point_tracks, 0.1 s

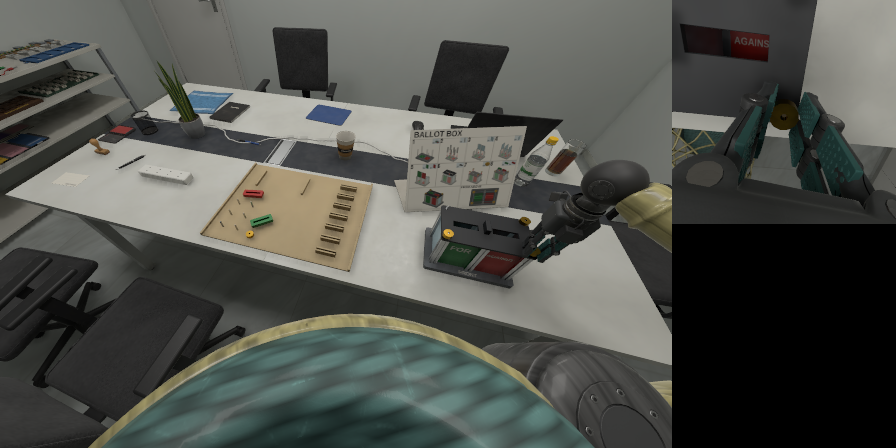R 532 67 643, 0 63 78, 90 34 -28, 24. Base. Head -15 51. Camera 716, 0 -63 -78
0: (568.7, 219.1, 0.550)
1: (525.7, 245.1, 0.649)
2: (544.4, 251.2, 0.637)
base: (0.000, 0.000, 0.000)
head: (-0.260, 0.890)

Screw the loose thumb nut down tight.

0: (568.7, 218.8, 0.549)
1: (531.0, 245.4, 0.647)
2: (538.8, 250.4, 0.638)
head: (-0.259, 0.890)
